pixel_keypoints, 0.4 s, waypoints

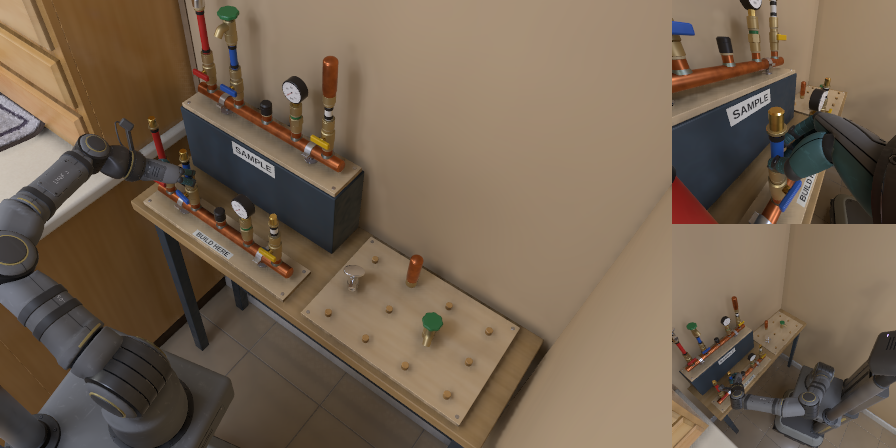R -333 -114 1279, 28 -2 96, 89 38 -26, 7, tips 14 29 104, 19 49 106, 2 49 104. Base. Camera 1105, 4 -62 -78

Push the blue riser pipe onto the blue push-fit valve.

R321415499348419499355424500t506542472i497470482m503485492 B500500500
